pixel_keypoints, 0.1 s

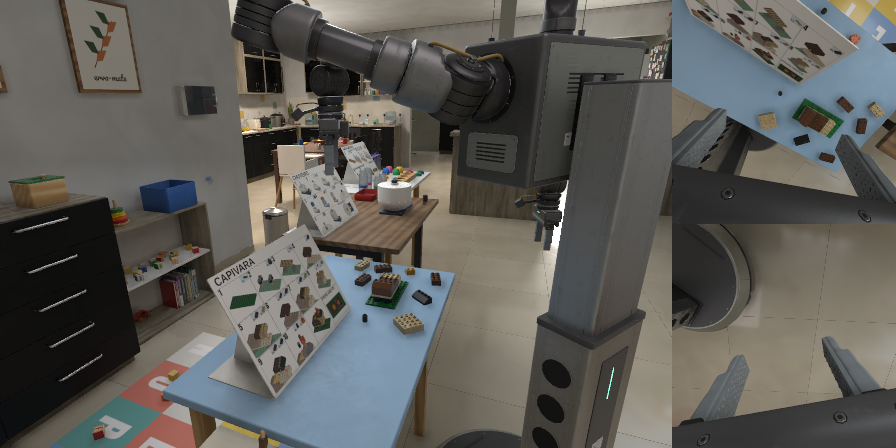R 699 62 1317, 3 95 31, 14 -31 94, 74. L -10 -149 1008, 3 95 30, 9 -30 95, 110. Base. Camera 619, -3 -95 -30

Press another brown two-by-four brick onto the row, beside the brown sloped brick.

R706475505708533504698519504 L493343508496408507491420508 B539500485
